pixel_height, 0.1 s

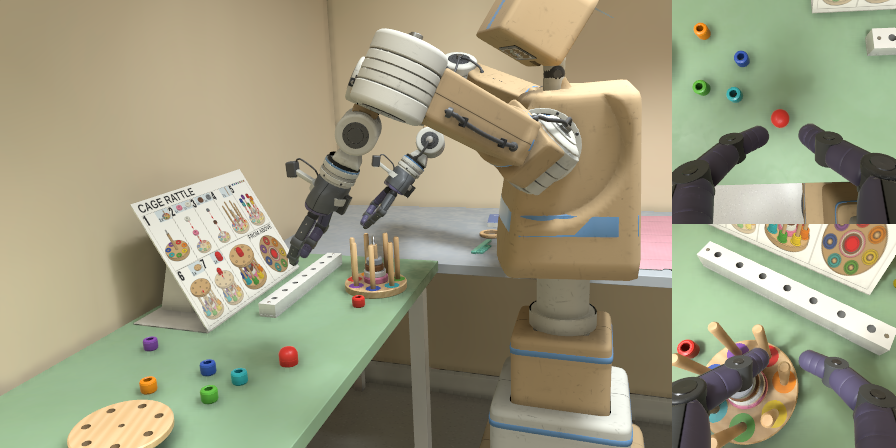R 48 346 1393, -68 73 -9, -10 3 99, 22, tips 0 -20 146, 0 19 146. L -80 293 982, -46 87 19, 39 0 92, 22, tips 0 19 146, 0 -19 147. Base. Camera 495, -2 24 97, 100 7 0

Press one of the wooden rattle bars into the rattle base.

R365214165483513472501t500500500i500500500 L300253202500500500501t500500500i500499500 B500500500
